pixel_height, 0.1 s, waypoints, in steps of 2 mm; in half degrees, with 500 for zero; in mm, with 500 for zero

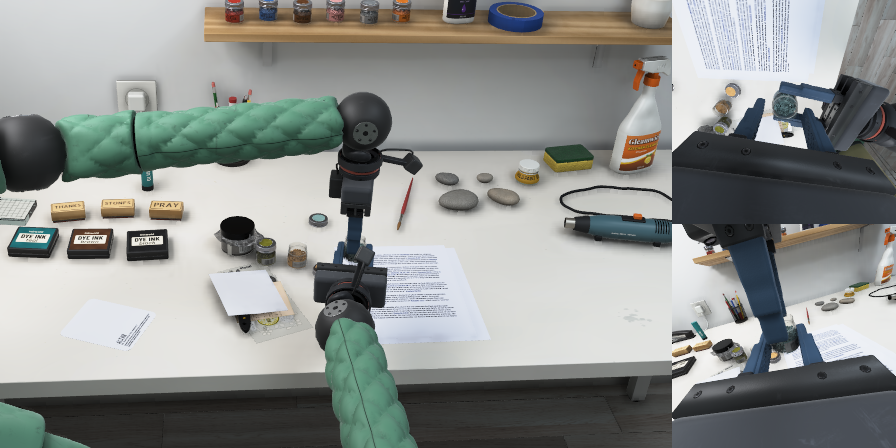R 73 865 1283, 9 1 100, 100 0 -9, 35. L 71 836 1284, 0 100 0, -8 0 -100, 52. Camera 1754, 3 54 84, 100 -5 0

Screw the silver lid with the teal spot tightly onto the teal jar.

R354250445500499500490 L354235459500500500500
